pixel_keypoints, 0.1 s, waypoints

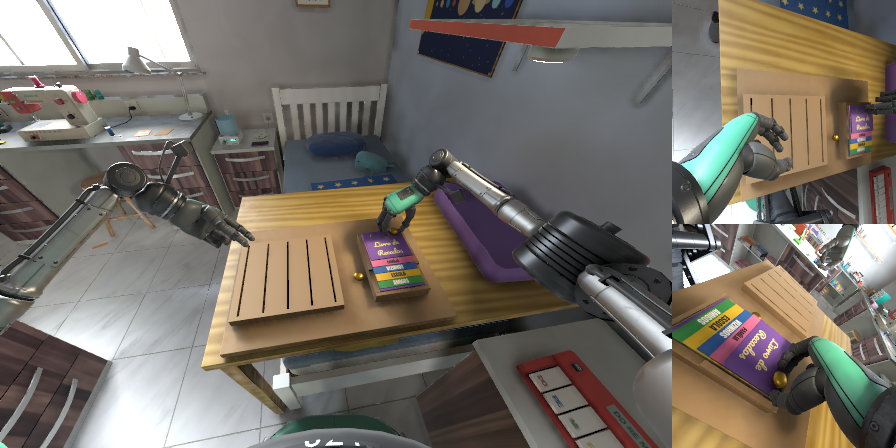R 173 16 667, -1 73 68, -98 14 -16, 35, tips 15 22 124, 24 72 125, 6 71 125, -10 41 66, -22 40 59. L -206 33 500, 82 57 5, 12 -7 -99, 21, tips 11 -37 124, 21 -80 125, 4 -67 125, -10 -40 66, -22 -39 59. Base. Head -2 41. Camera 555, 0 -73 -69

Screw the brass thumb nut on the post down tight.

R565457501567505502547509500t500500500i500500500m500500500r500500499l501500499 L363474499t500500500i499500500m500500500r500500500l500500501 B500500500 E502499
